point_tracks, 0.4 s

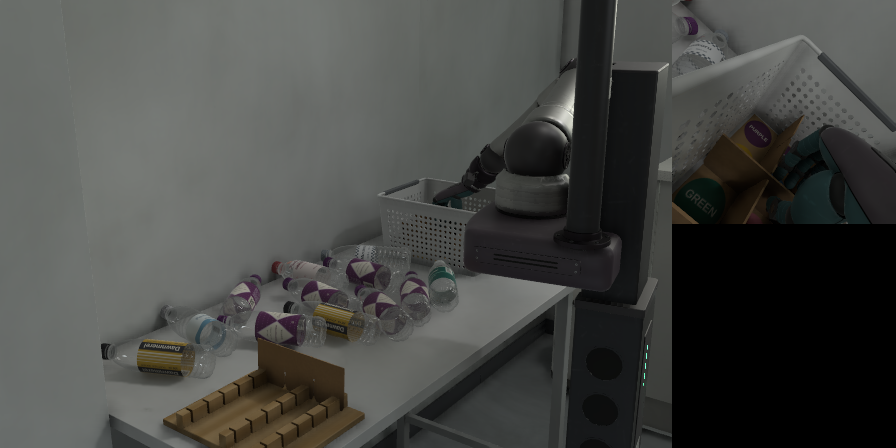R 289 12 2101, -3 95 32, -86 -19 48, 16, tips 15 31 124, 21 62 125, 4 62 126, -13 63 121, -28 65 110. Base. Camera 1453, -2 -96 -29
0: (447.8, 183.9, 2.062)
1: (450.7, 228.8, 2.092)
2: (438.0, 226.2, 2.109)
3: (0.015, 0.031, 0.124)
4: (0.021, 0.062, 0.125)
5: (0.004, 0.062, 0.126)
6: (-0.013, 0.063, 0.121)
7: (-0.028, 0.065, 0.110)
base: (0.000, 0.000, 0.000)

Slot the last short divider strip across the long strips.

0: (448.4, 157.2, 2.041)
1: (452.1, 203.1, 2.070)
2: (437.9, 200.4, 2.089)
3: (0.015, 0.029, 0.124)
4: (0.021, 0.064, 0.125)
5: (0.004, 0.064, 0.126)
6: (-0.013, 0.065, 0.121)
7: (-0.028, 0.067, 0.110)
